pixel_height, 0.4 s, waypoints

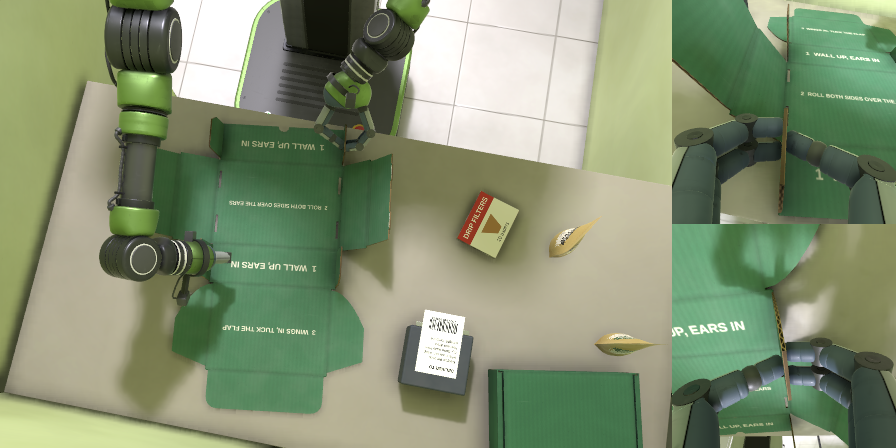R -260 1323 183, 1 99 17, -100 0 6, 0, tips 0 -7 127, 12 7 129, -12 8 129. L 12 1322 391, -5 53 -85, -100 0 6, 0, tips 0 7 128, 12 -8 130, -12 -7 130. Base. Camera 1383, 0 98 18, 100 0 0

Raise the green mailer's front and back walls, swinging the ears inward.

R202254060500500500501t500515488i500488493m500488492 L342149062501501500500t500484487i500514491m500512493 B500500500
